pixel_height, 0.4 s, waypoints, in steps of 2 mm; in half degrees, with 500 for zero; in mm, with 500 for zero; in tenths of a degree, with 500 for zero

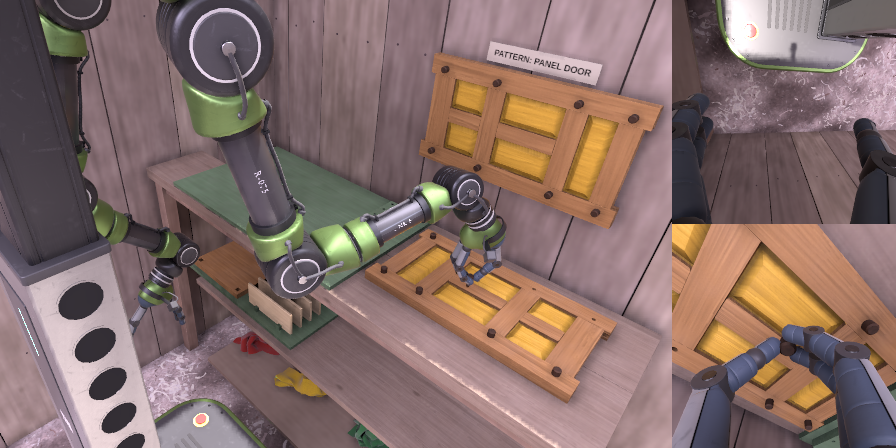R 326 636 799, 3 100 5, -100 3 -3, 3, tips 0 -11 144, 12 7 146, -12 12 146. L -443 956 922, -12 98 -13, -68 -17 -72, 126, tips 0 75 145, 12 -74 147, -12 -74 147. Base. Camera 1574, 3 54 84, 100 -5 0

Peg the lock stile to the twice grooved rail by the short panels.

R528269468502501497497t500511495i500493497m500486494 L154327309500500499500 B500501500
